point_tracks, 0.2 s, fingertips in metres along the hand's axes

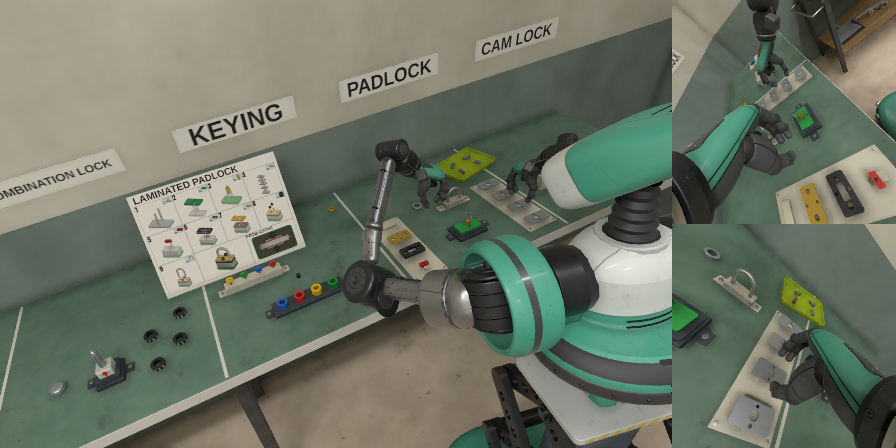R 555 -89 1256, 14 77 62, -41 -53 75, 43, tips 16 19 124, 24 77 125, 6 77 124, -10 40 65, -21 39 59. L 264 -61 1144, 15 75 64, -90 37 -23, 19, tips 15 -30 124, 24 -64 126, 6 -64 125, -10 -40 66, -22 -39 59. Camera 1701, -13 -77 -62
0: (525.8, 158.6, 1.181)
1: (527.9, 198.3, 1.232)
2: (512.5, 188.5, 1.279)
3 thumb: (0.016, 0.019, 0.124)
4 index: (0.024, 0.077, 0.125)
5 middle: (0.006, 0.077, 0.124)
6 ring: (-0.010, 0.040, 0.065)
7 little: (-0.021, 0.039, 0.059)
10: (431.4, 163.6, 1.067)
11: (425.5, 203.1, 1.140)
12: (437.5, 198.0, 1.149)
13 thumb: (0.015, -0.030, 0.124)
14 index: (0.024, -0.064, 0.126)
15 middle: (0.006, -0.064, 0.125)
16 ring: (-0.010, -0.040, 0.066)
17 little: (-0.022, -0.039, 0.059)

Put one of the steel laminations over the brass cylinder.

0: (526.0, 158.7, 1.182)
1: (528.9, 199.0, 1.230)
2: (511.8, 188.0, 1.282)
3 thumb: (0.015, 0.014, 0.124)
4 index: (0.024, 0.079, 0.126)
5 middle: (0.006, 0.079, 0.125)
6 ring: (-0.010, 0.041, 0.066)
10: (418.1, 163.0, 1.058)
11: (412.8, 203.2, 1.129)
12: (425.0, 198.1, 1.138)
13 thumb: (0.015, -0.031, 0.124)
17 little: (-0.021, -0.039, 0.059)
